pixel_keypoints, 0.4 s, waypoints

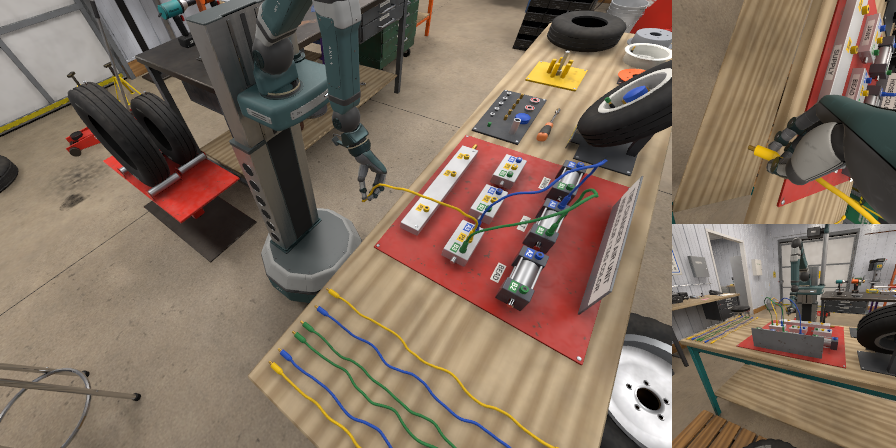R 99 -86 915, -15 95 26, 94 6 34, 2, tips 14 35 124, 24 55 126, 5 48 125. Base. Camera 1570, -8 -62 -78

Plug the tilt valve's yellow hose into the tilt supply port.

R551359412544425411547426409t503522492i498488496m500492495 B500500500
